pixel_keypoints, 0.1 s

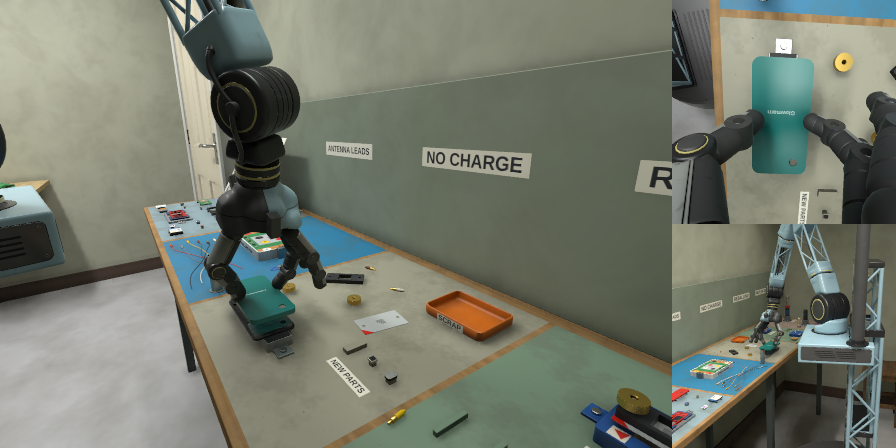R -123 93 568, -10 87 49, 86 -18 49, 44, tips 0 -34 176, 30 96 176, 0 32 179, -30 95 176. Camera 316, -4 -96 -28

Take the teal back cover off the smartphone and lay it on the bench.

R421479483410588488439574476t500532487i500499500m500452476r500500500
